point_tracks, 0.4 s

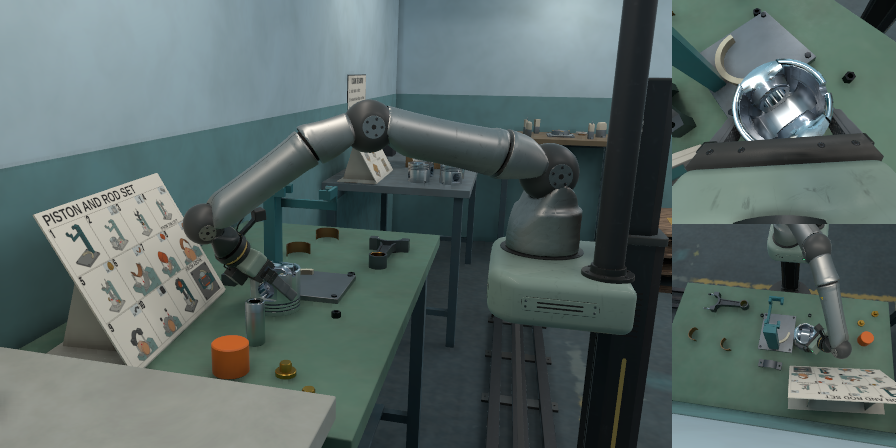R -129 131 1307, 53 59 61, 64 20 -75, 104. Camera 1269, 1 -97 -24
0: (237.4, 253.6, 1.234)
1: (257.3, 277.7, 1.353)
2: (290.7, 293.8, 1.261)

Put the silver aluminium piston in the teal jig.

0: (246.6, 234.8, 1.222)
1: (260.9, 269.7, 1.330)
2: (298.5, 275.5, 1.253)
